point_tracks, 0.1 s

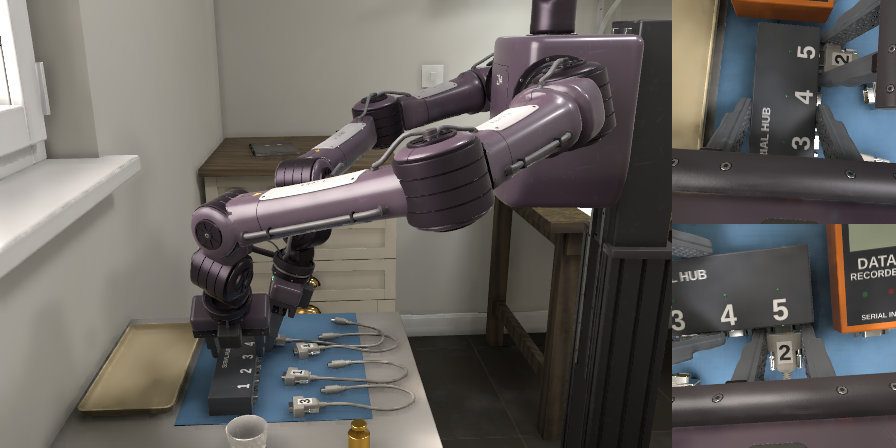R -116 194 1031, -33 91 26, -5 -29 96, 30. L -156 198 966, -2 65 76, 100 -3 5, 60. Base. Camera 505, -1 -96 -29
0: (288.5, 274.4, 1.000)
1: (266.1, 344.1, 1.008)
2: (267.9, 330.2, 1.055)
10: (228.6, 305.6, 0.875)
11: (262.1, 346.3, 0.968)
12: (211.7, 348.1, 0.964)
base: (0.000, 0.000, 0.000)

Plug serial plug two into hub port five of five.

0: (292.1, 273.9, 1.000)
1: (269.8, 339.2, 1.022)
2: (270.4, 333.6, 1.041)
10: (227.6, 306.3, 0.877)
11: (258.8, 347.0, 0.969)
12: (215.0, 348.5, 0.966)
